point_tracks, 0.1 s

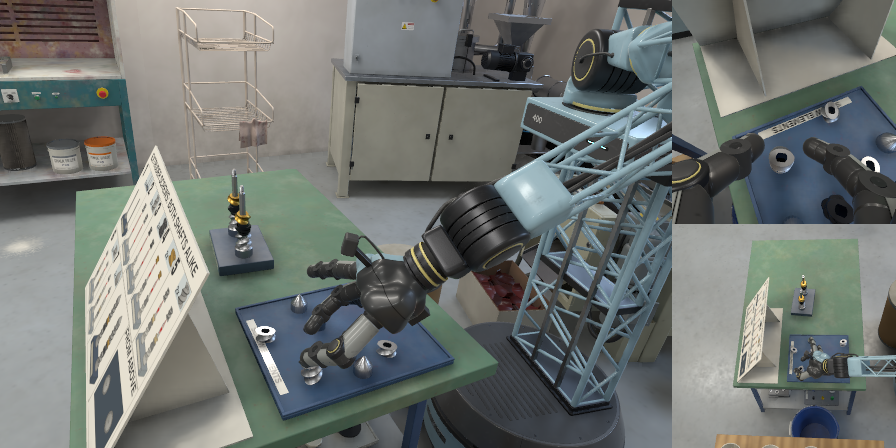R -28 162 664, -76 57 31, 2 -46 89, 39, tips 0 -32 176, 30 125 156, 0 30 178, -30 123 158. Camera 532, 6 -89 -46
0: (382.1, 293.4, 0.626)
1: (313.8, 351.9, 0.638)
2: (316.4, 323.6, 0.690)
3: (0.000, -0.032, 0.176)
4: (0.030, 0.125, 0.156)
5: (0.000, 0.030, 0.178)
6: (-0.030, 0.123, 0.158)

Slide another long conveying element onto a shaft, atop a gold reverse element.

0: (382.2, 295.2, 0.628)
1: (314.0, 353.7, 0.639)
2: (316.6, 325.2, 0.692)
3: (0.000, -0.033, 0.176)
4: (0.030, 0.124, 0.157)
6: (-0.030, 0.125, 0.157)
